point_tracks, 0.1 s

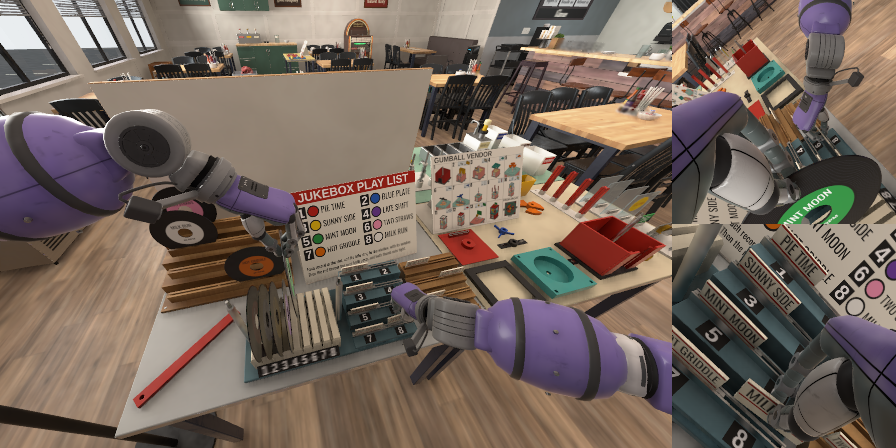R 171 235 582, 12 69 72, -37 -64 68, 0, tips 15 40 124, 21 54 125, 4 53 125, -13 52 121. L -94 44 387, 5 73 68, -99 14 -7, 0, tips 15 -42 124, 21 -55 125, 4 -53 125, -13 -51 121. Base. Head 6 42. Camera 641, 0 -74 -67
0: (405.5, 292.0, 0.496)
1: (402.9, 317.1, 0.575)
2: (398.6, 310.1, 0.589)
3: (0.015, 0.040, 0.124)
4: (0.021, 0.054, 0.125)
5: (0.004, 0.053, 0.125)
6: (-0.013, 0.052, 0.121)
10: (261.7, 190.9, 0.305)
11: (275.0, 249.2, 0.386)
12: (286.6, 247.5, 0.388)
13: (0.015, -0.042, 0.124)
14: (0.021, -0.055, 0.125)
15: (0.004, -0.053, 0.125)
16: (-0.013, -0.051, 0.121)
base: (0.000, 0.000, 0.000)
head: (0.107, 0.739)

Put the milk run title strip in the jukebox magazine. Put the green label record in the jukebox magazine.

0: (405.5, 291.9, 0.496)
1: (402.9, 317.0, 0.575)
2: (398.6, 310.0, 0.589)
3: (0.016, 0.054, 0.119)
4: (0.020, 0.046, 0.122)
5: (0.004, 0.048, 0.122)
6: (-0.013, 0.051, 0.121)
10: (268.8, 218.8, 0.338)
11: (279.7, 267.3, 0.419)
12: (290.4, 265.7, 0.420)
13: (0.015, -0.056, 0.119)
14: (0.020, -0.046, 0.122)
15: (0.004, -0.050, 0.123)
16: (-0.012, -0.051, 0.121)
head: (0.106, 0.738)
